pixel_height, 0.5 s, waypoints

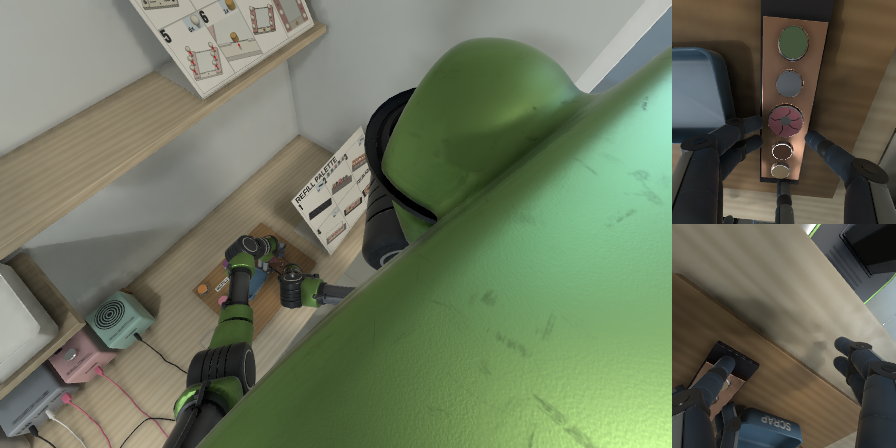R -151 934 236, -10 99 -3, 16 -2 -99, 109, tips 0 -64 146, 12 62 147, -12 62 147. L -229 933 338, 2 100 -3, 57 1 82, 45, tips 0 31 145, 12 -31 146, -12 -30 147. Base. Camera 969, 0 88 47, 100 0 0

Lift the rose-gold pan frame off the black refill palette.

R294289026494500499484t500511502i500500500m500500500 L273258054502500502484t500486496i500511497m500512497 B500500500
